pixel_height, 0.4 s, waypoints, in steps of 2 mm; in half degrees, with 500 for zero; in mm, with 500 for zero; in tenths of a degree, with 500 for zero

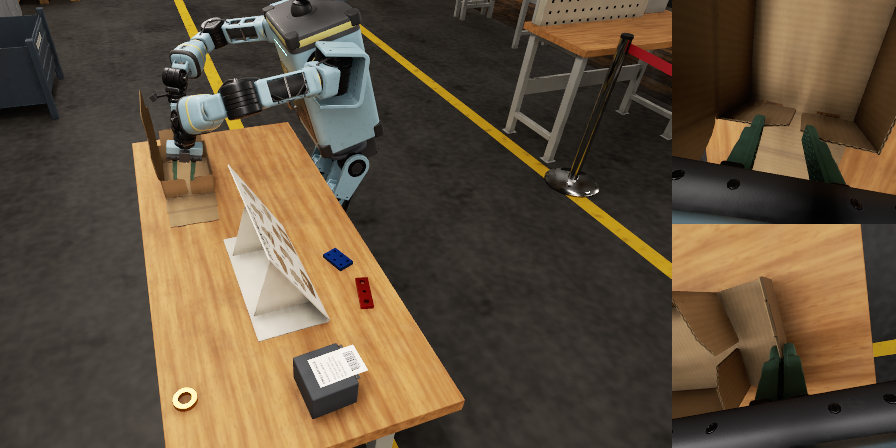R -578 937 1749, -3 98 -18, -30 16 94, 2. L -483 927 1424, -17 99 -4, 96 17 23, 43. Base. Camera 1810, 2 62 79, 100 -3 0

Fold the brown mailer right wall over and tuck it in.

R177127450515500501498 L185180432501500495503 B500500500
